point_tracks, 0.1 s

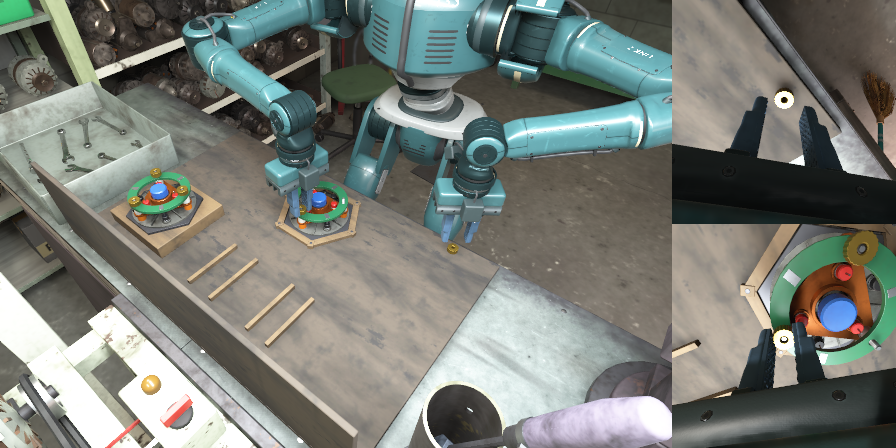R -69 -34 839, 0 70 71, 76 -46 45, 18. L 230 20 807, 0 71 71, 100 2 -2, 33. Base. Camera 650, 0 -70 -71
0: (295.7, 156.5, 0.753)
1: (292.0, 210.2, 0.830)
2: (307.6, 201.5, 0.847)
10: (470.1, 185.1, 0.723)
11: (469.6, 234.0, 0.807)
12: (441.8, 233.4, 0.808)
base: (0.000, 0.000, 0.000)

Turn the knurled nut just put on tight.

0: (295.9, 157.0, 0.752)
1: (295.0, 207.0, 0.836)
2: (305.2, 205.5, 0.839)
10: (470.2, 185.2, 0.723)
11: (469.7, 234.1, 0.807)
12: (441.9, 233.5, 0.808)
